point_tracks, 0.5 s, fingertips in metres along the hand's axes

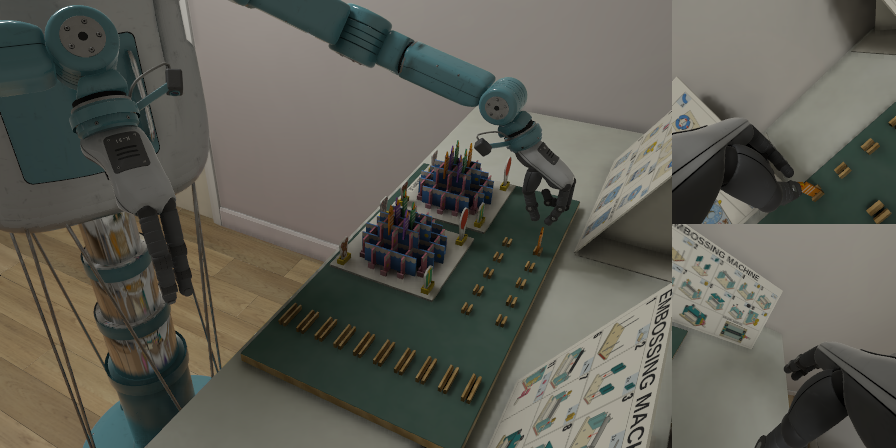R -183 34 634, 3 83 56, 48 48 -73, 96, tips 15 -12 123, 21 106 124, 4 106 125. L 373 -14 1078, 2 83 56, -86 -27 44, 1, tips 15 -35 124, 16 -58 126, 7 -44 74. Base. Camera 710, -3 -82 -56
0: (138.3, 154.2, 0.566)
1: (148.6, 228.1, 0.676)
2: (178.0, 285.6, 0.591)
3 thumb: (0.015, -0.012, 0.123)
4 index: (0.021, 0.106, 0.124)
5 middle: (0.004, 0.106, 0.125)
10: (553.9, 156.3, 1.010)
11: (535.9, 213.9, 1.082)
12: (547.5, 217.0, 1.073)
13 thumb: (0.015, -0.035, 0.124)
14 index: (0.016, -0.058, 0.126)
15 middle: (0.007, -0.044, 0.074)
base: (0.000, 0.000, 0.000)

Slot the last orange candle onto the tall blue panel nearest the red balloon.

0: (138.0, 154.0, 0.566)
1: (148.3, 227.8, 0.676)
2: (177.7, 285.3, 0.592)
10: (555.9, 158.6, 1.013)
11: (537.9, 215.8, 1.085)
12: (549.5, 218.9, 1.076)
14 index: (0.016, -0.058, 0.125)
15 middle: (0.006, -0.043, 0.074)
